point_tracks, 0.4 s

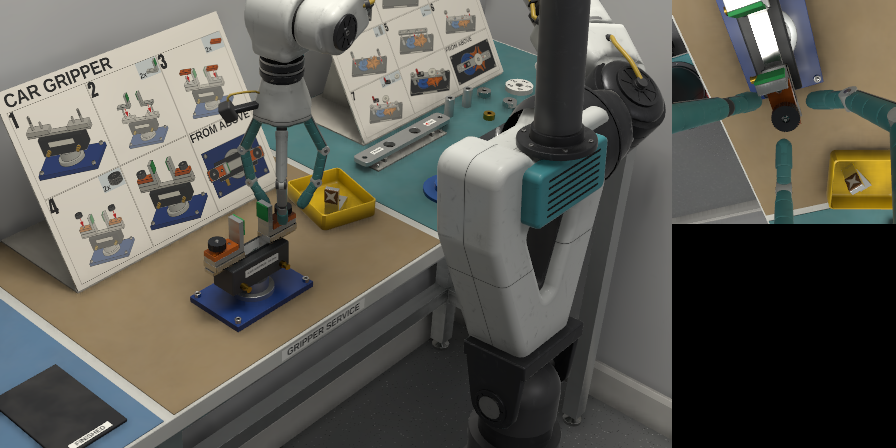R -75 -25 1588, -2 84 54, -1 -54 84, 44, tips 0 -28 199, 25 14 200, -25 14 199. Camera 976, 2 -84 -55
0: (281.6, 130.3, 1.522)
1: (281.7, 217.4, 1.561)
2: (283.0, 193.4, 1.615)
3: (0.000, -0.028, 0.199)
4: (0.025, 0.014, 0.200)
5: (-0.025, 0.014, 0.199)

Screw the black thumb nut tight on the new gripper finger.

0: (286.4, 84.4, 1.491)
1: (290.3, 174.0, 1.531)
2: (282.7, 150.9, 1.584)
